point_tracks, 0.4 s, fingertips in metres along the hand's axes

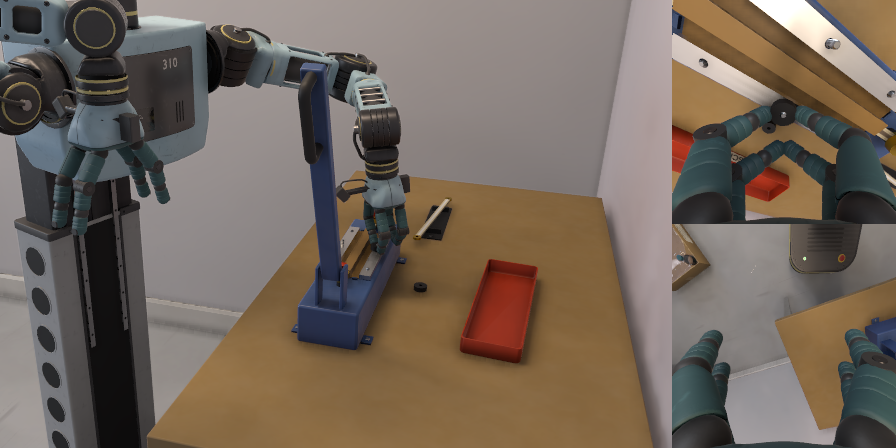R -279 -24 915, -3 92 38, 57 -30 77, 112, tips 19 -66 131, 19 66 131, -19 66 131, -19 -66 131. L 94 33 1351, 9 91 42, -29 -38 88, 18, tips 19 16 130, 19 -18 130, -19 -6 126, -19 6 126. Base. Camera 640, 3 -92 -38
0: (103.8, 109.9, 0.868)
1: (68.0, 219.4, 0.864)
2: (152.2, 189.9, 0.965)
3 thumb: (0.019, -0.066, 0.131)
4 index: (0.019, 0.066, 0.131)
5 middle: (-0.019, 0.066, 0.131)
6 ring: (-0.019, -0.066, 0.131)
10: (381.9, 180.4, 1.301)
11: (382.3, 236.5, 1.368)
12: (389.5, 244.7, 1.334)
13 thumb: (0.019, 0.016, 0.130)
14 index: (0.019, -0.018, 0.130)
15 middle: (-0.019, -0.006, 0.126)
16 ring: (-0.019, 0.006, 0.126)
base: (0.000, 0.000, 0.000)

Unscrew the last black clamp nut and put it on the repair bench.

0: (103.9, 110.0, 0.868)
1: (68.1, 219.4, 0.864)
2: (152.2, 190.0, 0.965)
10: (380.8, 179.8, 1.303)
11: (374.0, 236.7, 1.365)
12: (385.3, 238.8, 1.358)
13 thumb: (0.019, -0.003, 0.122)
14 index: (0.019, 0.012, 0.116)
15 middle: (-0.019, 0.010, 0.118)
16 ring: (-0.019, -0.010, 0.118)
